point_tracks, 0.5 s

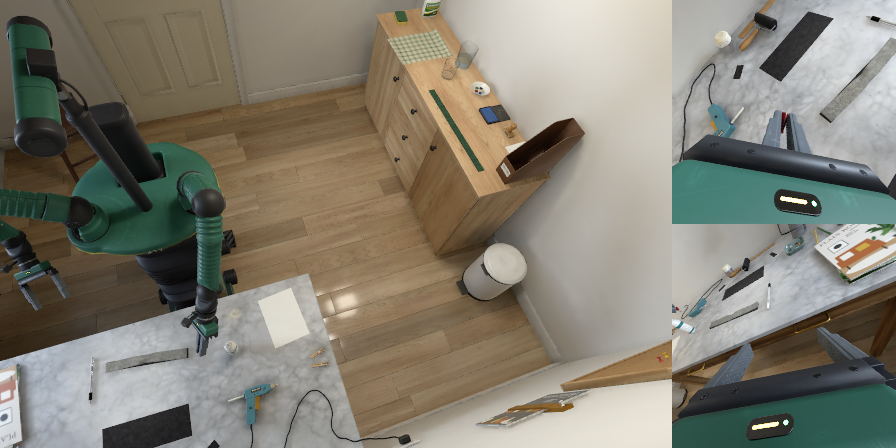R -1074 289 1469, 39 90 21, -92 38 5, 110. L -481 451 1386, -23 89 40, -69 -44 58, 11. Base. Camera 1617, 7 -45 -89
0: (33.4, 271.7, 1.444)
1: (66.0, 292.9, 1.466)
2: (35.6, 305.8, 1.472)
10: (203.3, 323.3, 1.338)
11: (198.0, 346.8, 1.395)
12: (202.3, 352.3, 1.377)
base: (0.000, 0.000, 0.000)

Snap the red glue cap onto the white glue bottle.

0: (33.5, 271.6, 1.444)
1: (66.1, 292.9, 1.466)
2: (35.7, 305.7, 1.472)
10: (199.1, 320.4, 1.282)
11: (207.9, 340.7, 1.361)
12: (206.8, 345.5, 1.345)
